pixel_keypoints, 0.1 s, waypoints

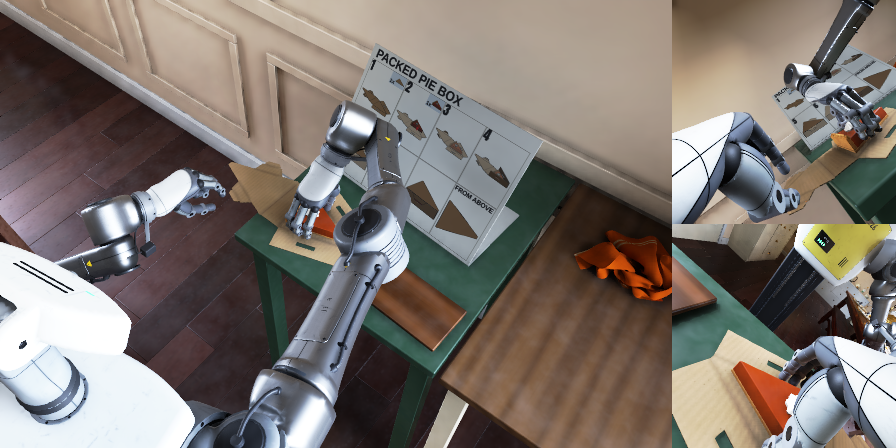R -41 -10 1310, -10 57 82, -60 62 -50, 71, tips 11 7 134, 25 94 136, 7 95 136, -11 100 131. L -257 -51 1276, 48 14 86, -60 77 21, 10, tips 15 -32 134, 17 -69 135, 7 -47 80, -11 -44 71. Camera 1060, 1 -60 -80

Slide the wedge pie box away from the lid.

R484441500496468505463516496t498487500i500514500m500514500r500512500 L339446500374473501384452500t500500500i500499500m500500500r500501500
